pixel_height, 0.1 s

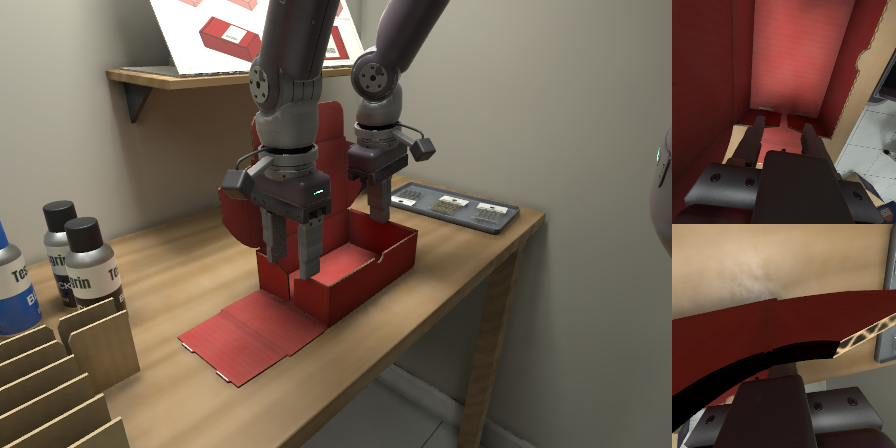R 77 267 633, 9 99 9, 64 -13 75, 0. L -53 270 481, 1 100 2, 75 1 -66, 53. Base. Camera 347, 1 41 91, 100 -2 0

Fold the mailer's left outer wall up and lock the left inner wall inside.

R379217070499500500500 L287251091500492500505 B500500500
